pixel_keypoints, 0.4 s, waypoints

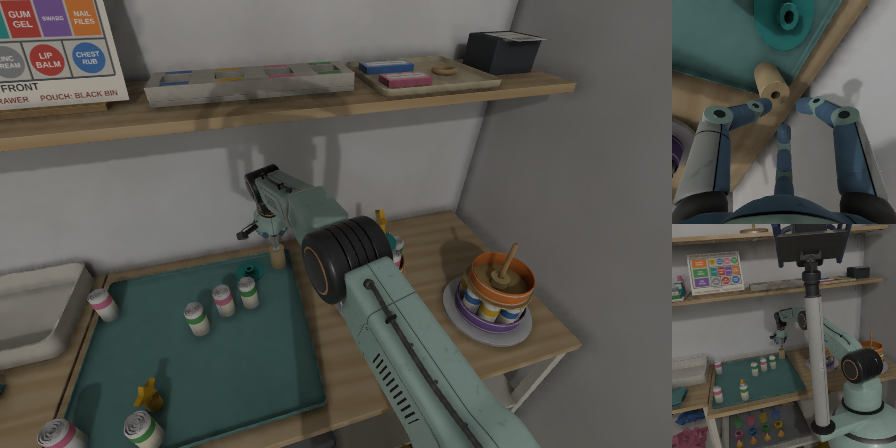R -182 38 921, -10 51 86, -25 -84 48, 32, tips 0 -24 146, 21 12 147, -21 12 147. Base. Camera 729, 0 -78 -63

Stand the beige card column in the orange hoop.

R435489508441538501436504513t500487501i511506500m489506500
